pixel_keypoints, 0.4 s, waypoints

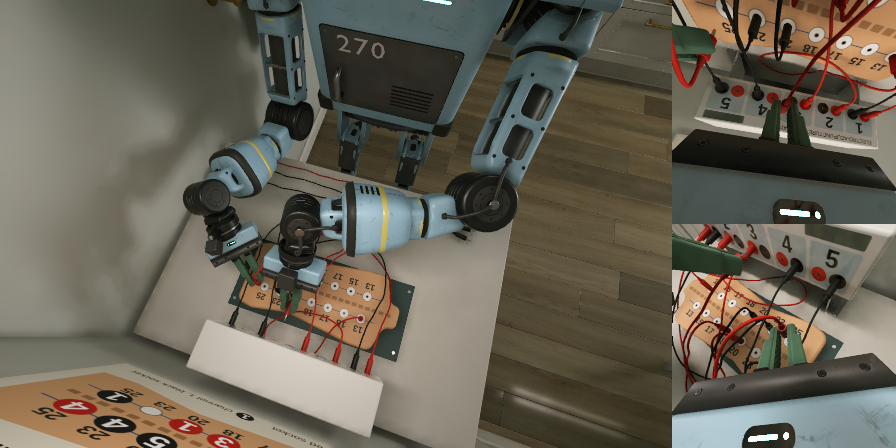R -183 123 734, 37 85 39, -89 44 -11, 10. L -96 167 671, -17 84 51, 95 29 -15, 11. Base. Camera 836, -5 -33 -94

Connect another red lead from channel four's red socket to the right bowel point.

R397519538426579534418585536 L459550501458621502449617499 B500500500
